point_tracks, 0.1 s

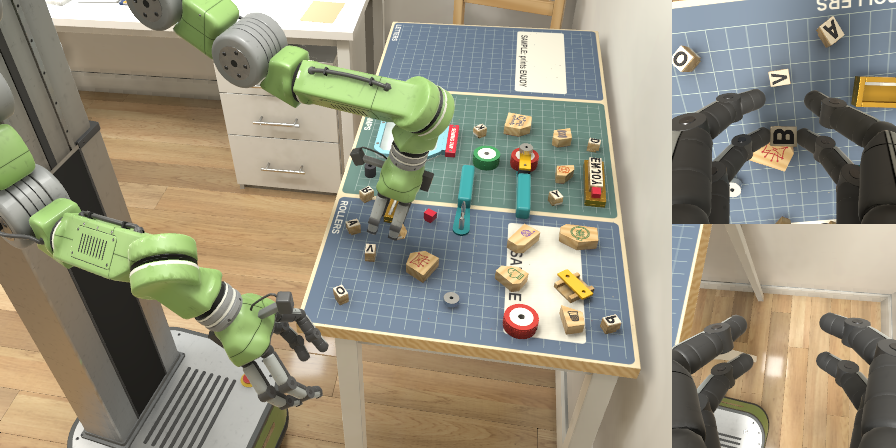R -40 200 938, 66 59 47, -10 68 -72, 57, tips 18 -37 146, 18 36 147, -18 36 147, -18 -36 147. L 91 -3 1209, -15 68 72, 33 -65 68, 30, tips 18 23 147, 18 -23 147, -18 -18 148, -18 18 148. Base. Camera 916, -6 -73 -68
0: (242.5, 323.9, 0.883)
1: (309.6, 347.1, 0.966)
2: (302.1, 394.4, 0.911)
3: (0.018, -0.037, 0.146)
4: (0.018, 0.036, 0.147)
5: (-0.018, 0.036, 0.147)
6: (-0.018, -0.036, 0.147)
10: (402.0, 171.4, 1.122)
11: (390.8, 212.1, 1.226)
12: (382.9, 230.7, 1.192)
13: (0.018, 0.023, 0.147)
14: (0.018, -0.023, 0.147)
15: (-0.018, -0.018, 0.148)
16: (-0.018, 0.018, 0.148)
base: (0.000, 0.000, 0.000)

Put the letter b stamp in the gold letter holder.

0: (242.6, 324.4, 0.883)
1: (309.6, 347.5, 0.967)
2: (302.1, 394.8, 0.911)
3: (0.018, -0.037, 0.147)
10: (403.7, 166.6, 1.134)
11: (395.6, 204.5, 1.241)
12: (380.7, 220.7, 1.212)
15: (-0.018, -0.010, 0.146)
16: (-0.018, 0.010, 0.146)
